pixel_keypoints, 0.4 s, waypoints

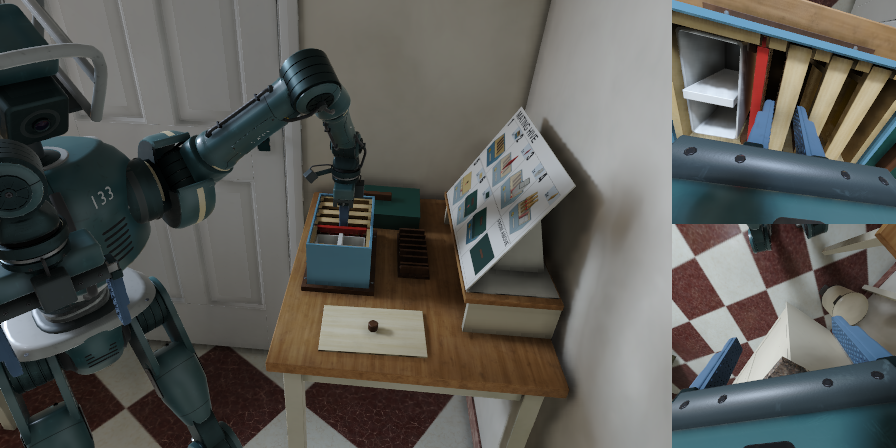R -310 132 557, -1 84 55, 75 -35 56, 110. L 20 -6 1188, -2 84 54, 10 -54 84, 25. Base. Camera 762, 1 -84 -54

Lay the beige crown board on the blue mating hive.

L509420484509479485507493484 B500500499
